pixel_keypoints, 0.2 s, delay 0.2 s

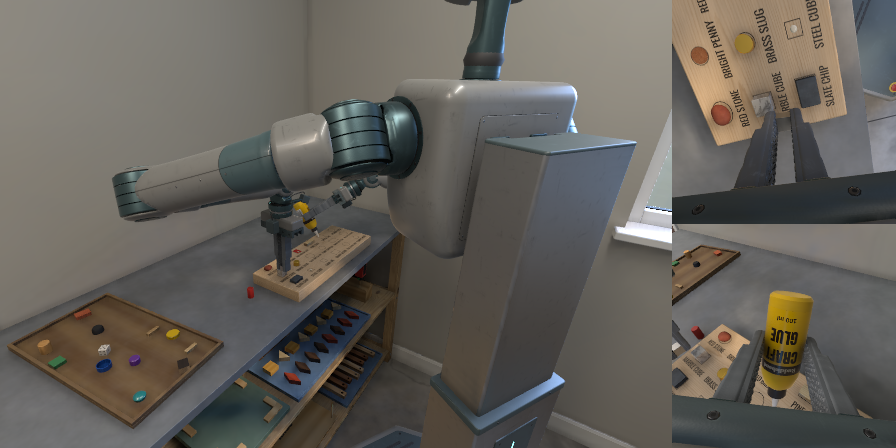R -101 -29 1195, -86 51 2, -6 -13 99, 42. L -157 125 1028, -2 92 39, 78 26 -57, 15. Base. Camera 614, 2 -92 -40

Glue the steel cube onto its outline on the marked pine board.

R500460500470488504471485496 L472496550476551552469547545
